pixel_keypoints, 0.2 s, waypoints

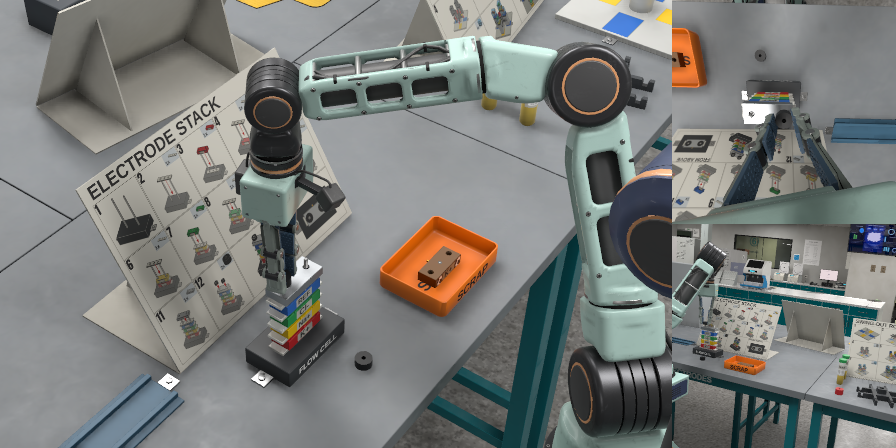R -72 61 1443, 0 74 67, -34 63 -70, 24. Base. Camera 1182, 1 -75 -67

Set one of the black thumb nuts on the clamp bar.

R442467501450556499440582503 B500500500
